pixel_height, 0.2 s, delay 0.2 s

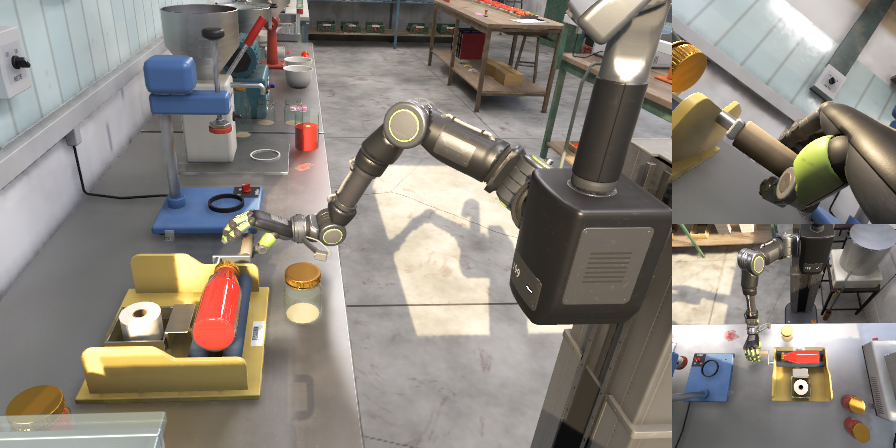R -201 589 981, -78 59 -21, -60 -80 -3, 35, tips 17 24 114, 25 75 114, 7 75 115, -11 75 111, -28 77 99. Camera 658, 1 48 88, 100 -3 0

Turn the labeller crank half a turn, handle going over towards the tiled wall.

R223231103501501495472t502526491i499489499m500491498r500495500l500495501
